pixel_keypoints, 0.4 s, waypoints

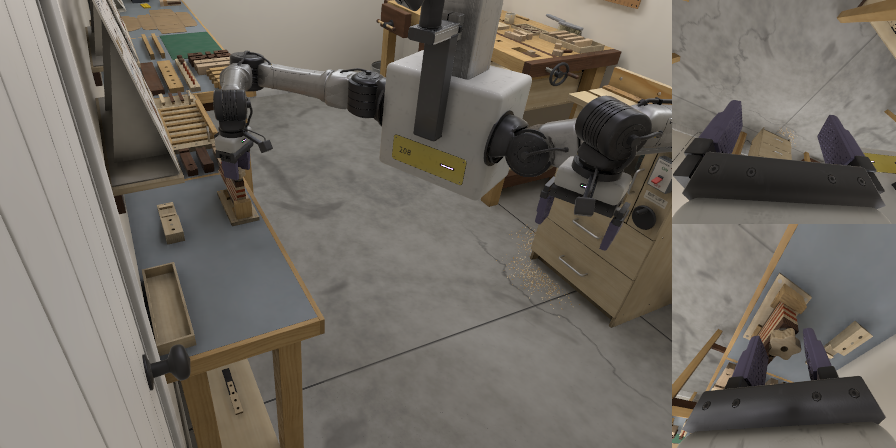R -254 -142 1274, -3 81 59, -36 54 -76, 46. L 390 3 810, -2 81 59, -76 -40 52, 94. Base. Camera 784, 2 -81 -59

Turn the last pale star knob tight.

R397352500396408498404425501 B501499500
